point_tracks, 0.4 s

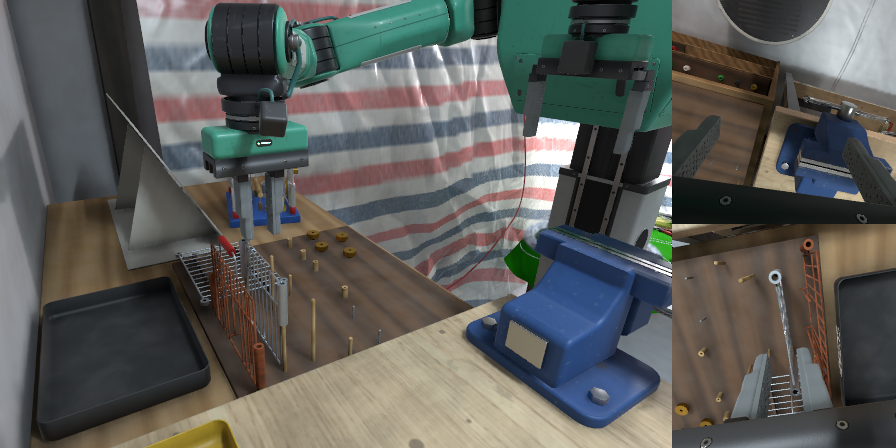R -93 2 528, -2 92 39, -85 19 -48, 24. L 311 -117 565, -2 92 39, 59 32 -74, 110. Base. Camera 387, 2 -92 -39
0: (254.2, 125.9, 0.482)
1: (275.9, 221.4, 0.539)
2: (242.5, 228.0, 0.518)
10: (595.5, 34.2, 0.519)
11: (626.4, 143.2, 0.517)
12: (526.7, 126.2, 0.613)
base: (0.000, 0.000, 0.000)

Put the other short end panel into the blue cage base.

0: (254.8, 135.7, 0.481)
1: (276.2, 230.7, 0.537)
2: (242.6, 237.5, 0.516)
10: (594.8, 34.0, 0.519)
11: (625.7, 142.9, 0.518)
12: (526.3, 126.0, 0.614)
